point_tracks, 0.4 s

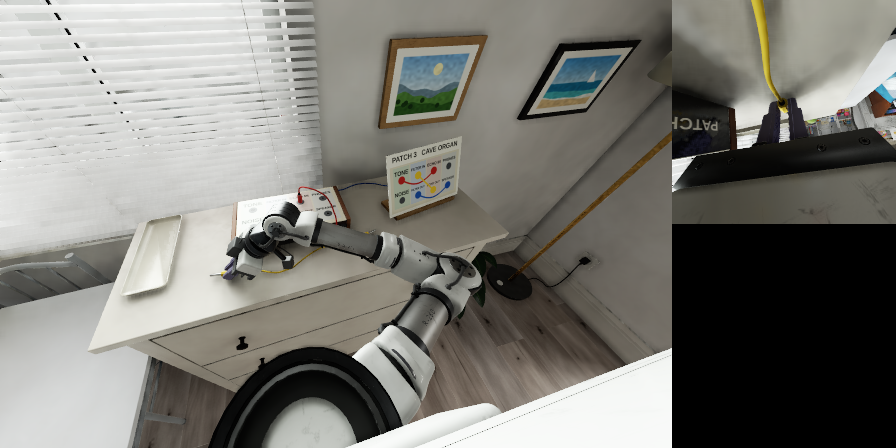R -265 119 559, -70 56 45, 14 72 -68, 13. Base. Head -15 47. Camera 506, 0 -69 -73
0: (254.4, 245.8, 0.505)
1: (229.9, 265.0, 0.570)
2: (227.5, 276.3, 0.548)
base: (0.000, 0.000, 0.000)
head: (-0.256, 0.814)

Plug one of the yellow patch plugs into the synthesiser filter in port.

0: (220.2, 239.9, 0.438)
1: (203.2, 264.0, 0.510)
2: (201.7, 272.1, 0.498)
head: (-0.255, 0.814)
